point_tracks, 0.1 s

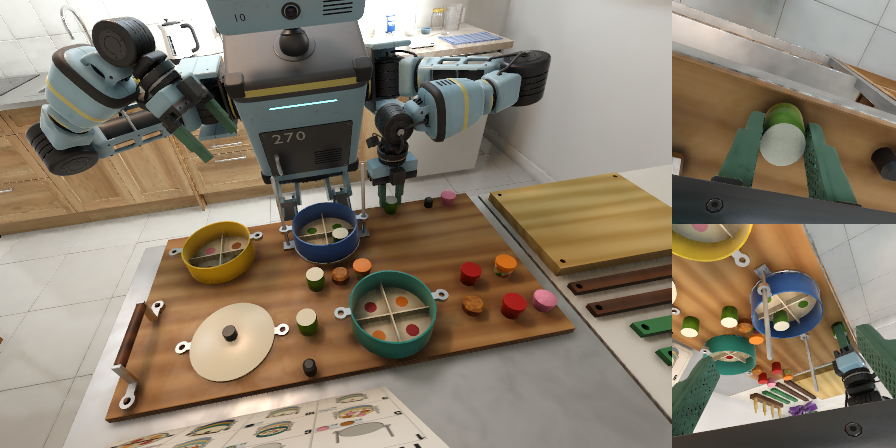R -233 -167 632, 57 66 48, 14 -66 74, 110. L 140 -60 821, 8 75 66, 96 -22 14, 32. Base. Camera 1410, -7 -75 -66
0: (167.9, 86.7, 0.574)
1: (203.0, 155.4, 0.584)
2: (230.4, 125.0, 0.680)
10: (391.1, 158.8, 0.742)
11: (398.7, 197.7, 0.824)
12: (379.9, 201.9, 0.817)
base: (0.000, 0.000, 0.000)

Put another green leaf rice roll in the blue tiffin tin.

10: (391.2, 158.6, 0.742)
11: (398.1, 197.7, 0.824)
12: (380.5, 201.7, 0.817)
